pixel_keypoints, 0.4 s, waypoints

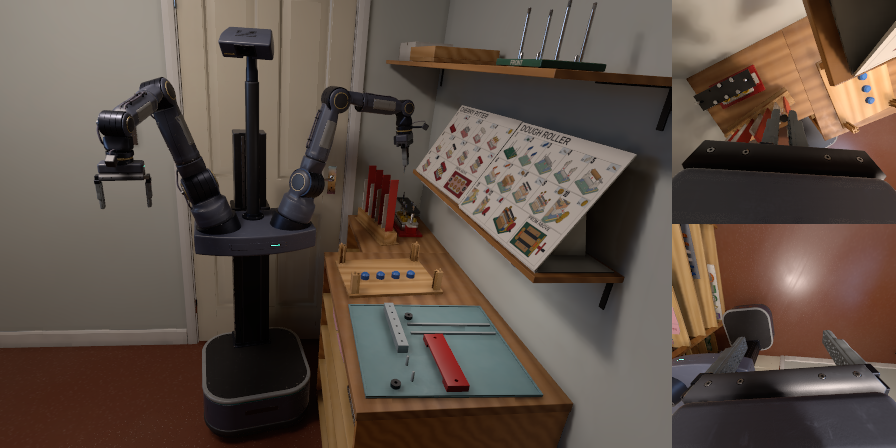R -598 -59 1188, -6 93 37, -96 5 -29, 110. L 298 -264 1779, 9 95 29, -39 30 -87, 12. Base. Camera 772, 7 -93 -37

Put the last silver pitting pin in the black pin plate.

R286406499316467500266469500 L573369578574409581575408574 B500500500
